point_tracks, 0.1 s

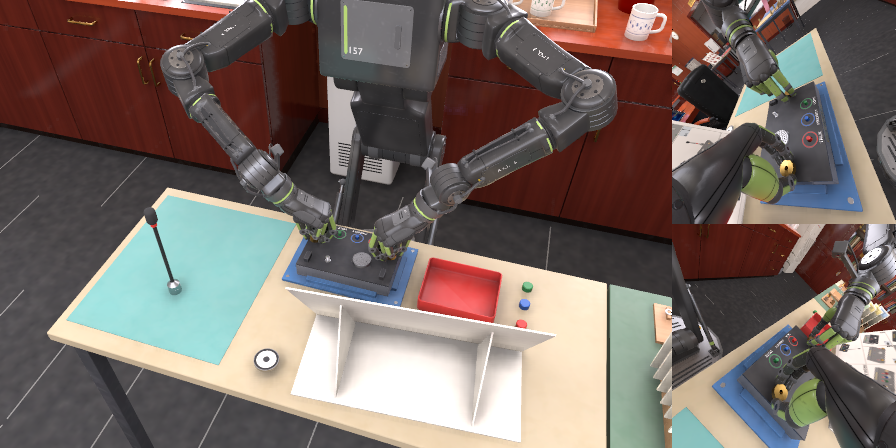R -47 25 1306, 2 72 70, 100 5 -8, 17, tips 15 30 124, 24 62 125, 6 62 125, -10 42 56, -22 42 51. L 120 62 1264, 2 72 69, 100 -8 5, 16, tips 15 -30 124, 24 -61 125, 6 -63 125, -10 -42 56, -22 -41 51. Base. Camera 1789, -2 -72 -69
0: (311.6, 194.0, 1.223)
1: (305.9, 233.7, 1.308)
2: (322.1, 234.5, 1.305)
3: (0.015, 0.030, 0.124)
4: (0.024, 0.062, 0.125)
5: (0.006, 0.062, 0.125)
6: (-0.010, 0.042, 0.056)
7: (-0.022, 0.042, 0.051)
10: (392.6, 211.0, 1.181)
11: (398.3, 250.9, 1.265)
12: (381.7, 252.2, 1.263)
13: (0.015, -0.030, 0.124)
14: (0.024, -0.061, 0.125)
15: (0.006, -0.063, 0.125)
16: (-0.010, -0.042, 0.056)
17: (-0.022, -0.041, 0.051)
base: (0.000, 0.000, 0.000)

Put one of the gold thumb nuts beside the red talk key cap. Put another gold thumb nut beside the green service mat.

0: (311.8, 194.1, 1.223)
1: (309.3, 234.6, 1.306)
2: (319.0, 233.7, 1.307)
3: (0.015, 0.040, 0.121)
4: (0.023, 0.058, 0.123)
5: (0.006, 0.056, 0.123)
6: (-0.011, 0.042, 0.056)
10: (392.2, 211.4, 1.182)
11: (394.7, 250.5, 1.267)
12: (385.4, 252.8, 1.263)
13: (0.017, -0.042, 0.121)
14: (0.023, -0.055, 0.124)
15: (0.006, -0.056, 0.123)
16: (-0.011, -0.042, 0.057)
17: (-0.021, -0.042, 0.052)
